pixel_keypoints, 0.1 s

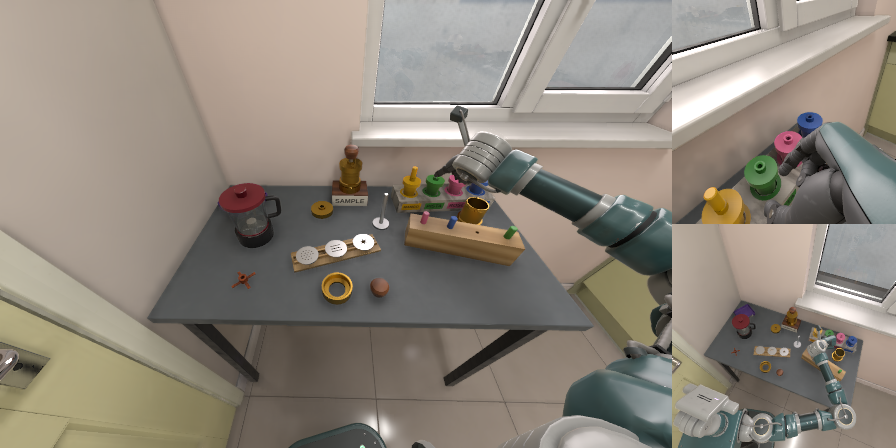R 307 -147 633, -26 11 96, 91 -31 29, 16, tips 15 25 124, 15 69 125, 6 43 73, -10 40 64, -22 39 59. Base. Head -13 44. Camera 516, 0 -72 -70

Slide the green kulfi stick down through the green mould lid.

R667411437621437453629434448t500500500i500500500m499500500r500500501l500500501 B500500500
